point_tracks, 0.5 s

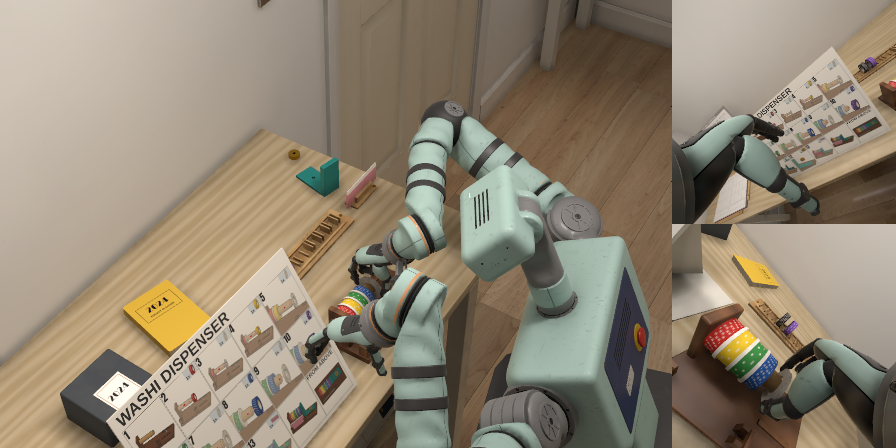R 62 114 1973, 2 71 70, -84 -37 40, 29, tips 13 10 105, 13 66 106, 5 37 53. L 18 198 1538, 2 71 70, 95 22 -24, 81, tips 13 10 103, 18 -89 104, 3 -90 105. Base. Camera 1533, -1 -71 -70
0: (368.9, 238.7, 1.889)
1: (380.1, 289.8, 1.963)
2: (357.4, 279.3, 1.983)
3: (0.013, 0.010, 0.105)
4: (0.013, 0.066, 0.106)
5: (0.005, 0.037, 0.053)
10: (346.7, 305.5, 1.454)
11: (380.8, 369.2, 1.525)
12: (314.5, 351.9, 1.550)
13: (0.013, 0.010, 0.103)
14: (0.018, -0.089, 0.104)
15: (0.003, -0.090, 0.105)
base: (0.000, 0.000, 0.000)

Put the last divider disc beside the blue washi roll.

0: (367.8, 239.6, 1.887)
1: (375.4, 289.1, 1.964)
2: (359.8, 281.8, 1.978)
3: (0.014, 0.024, 0.103)
4: (0.014, 0.051, 0.103)
